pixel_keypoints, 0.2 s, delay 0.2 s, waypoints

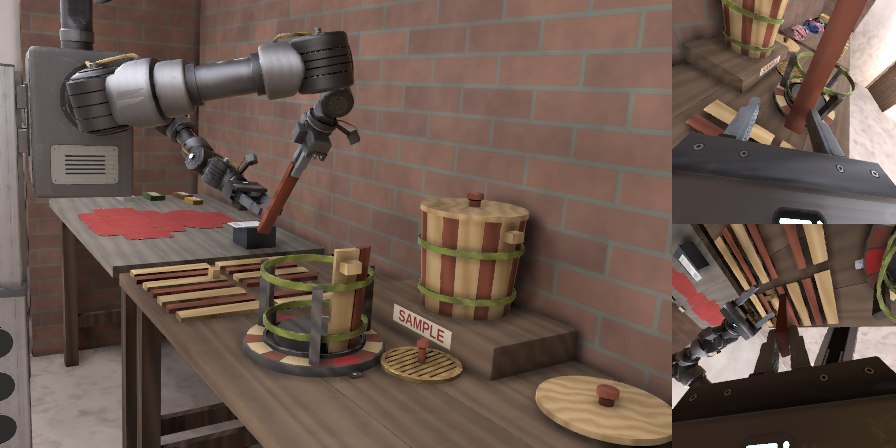R -93 -128 1508, -44 71 55, 24 69 -69, 14. L -172 -36 1646, 69 48 -54, -61 0 -79, 62. Base. Camera 1311, 6 -98 -20

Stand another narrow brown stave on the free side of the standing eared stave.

R480335468463402463461406466 L422453487442501499454507507 B500500500
